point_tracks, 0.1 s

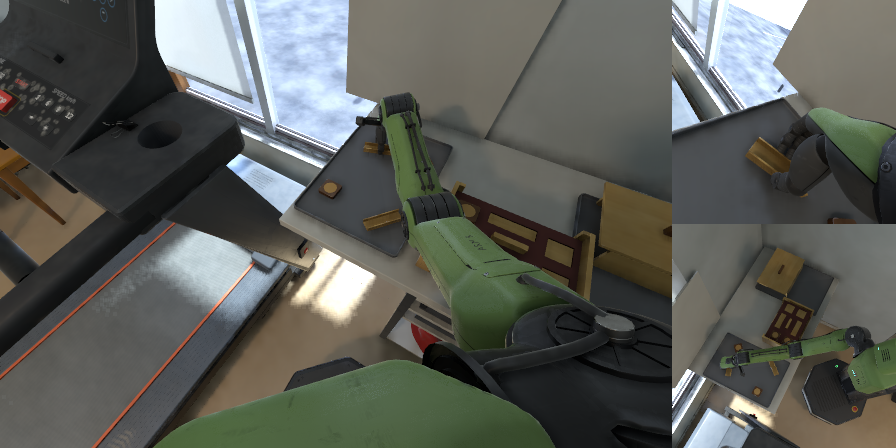R 135 -236 840, 0 55 84, 12 -83 54, 26, tips 15 28 124, 24 69 125, 6 68 125, -10 41 60. Base. Camera 601, 0 -54 -84
0: (385.6, 110.3, 0.740)
1: (379.3, 150.5, 0.828)
2: (379.8, 140.3, 0.853)
3: (0.015, 0.028, 0.124)
4: (0.024, 0.069, 0.125)
5: (0.006, 0.068, 0.125)
6: (-0.010, 0.041, 0.060)
base: (0.000, 0.000, 0.000)

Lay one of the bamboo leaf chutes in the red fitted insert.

0: (386.0, 108.3, 0.735)
1: (379.7, 147.3, 0.827)
2: (380.0, 140.3, 0.844)
3: (0.016, 0.039, 0.121)
4: (0.023, 0.064, 0.124)
5: (0.006, 0.062, 0.123)
6: (-0.010, 0.041, 0.058)
